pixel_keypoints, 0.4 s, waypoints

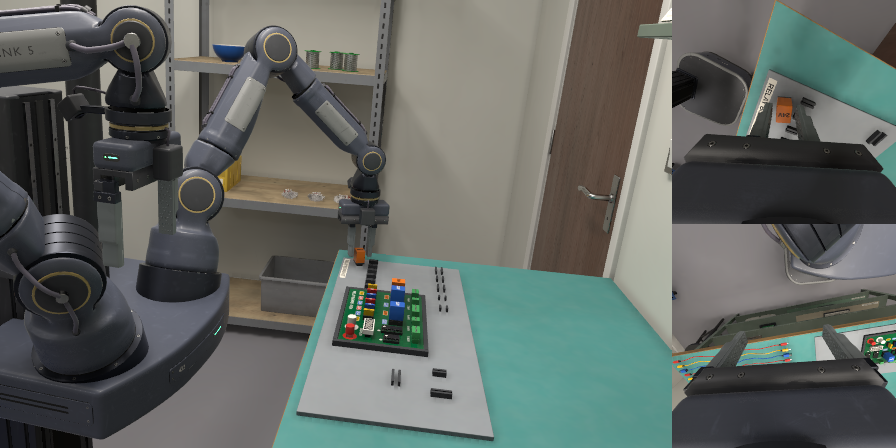R -227 17 702, -7 95 30, 22 -28 93, 110. L 56 63 1415, -7 95 30, 98 1 21, 33. Base. Camera 526, 7 -95 -30

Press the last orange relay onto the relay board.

R304369499 L527466500527539498519539503 B501500500
